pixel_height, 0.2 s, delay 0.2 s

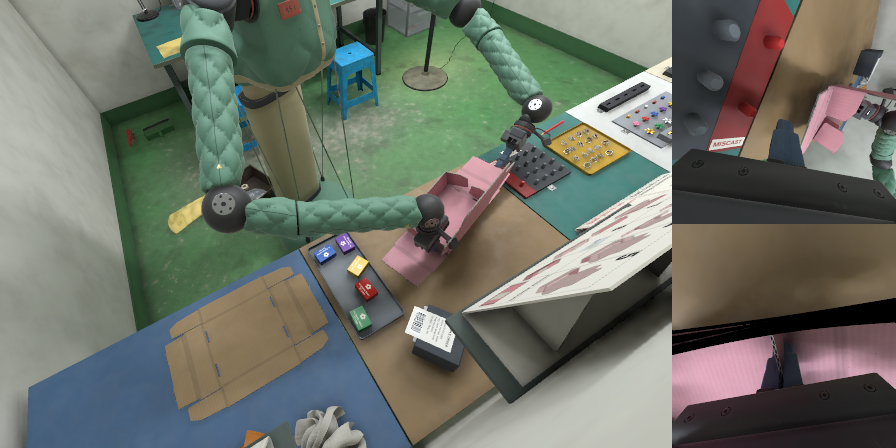R 230 883 520, 26 97 4, -64 21 -74, 2. L 495 844 814, -54 65 -54, -45 -76 -46, 0. Base. Camera 905, -7 81 58, 100 9 0

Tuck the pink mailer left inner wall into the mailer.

R434246021500500499498 L489174051500500500501 B500500501
